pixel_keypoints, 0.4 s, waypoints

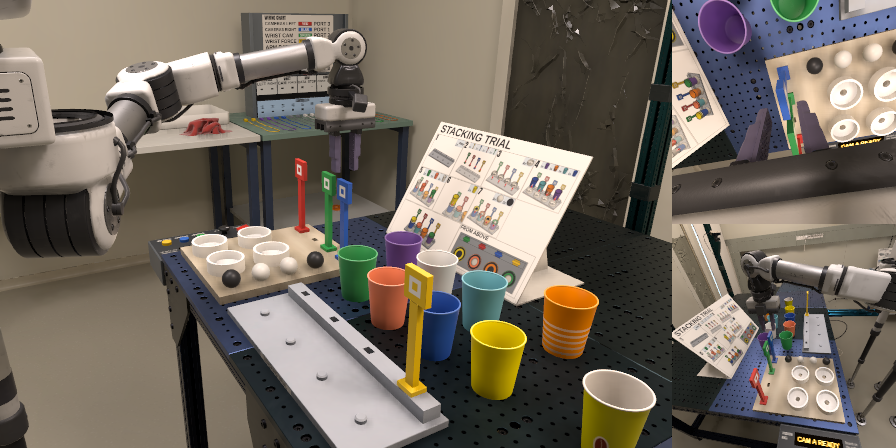R 18 -118 1098, -1 94 34, -86 17 -48, 30. Base. Camera 492, 1 -94 -35

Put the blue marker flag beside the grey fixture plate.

R508363518518449518497453518 B500500500
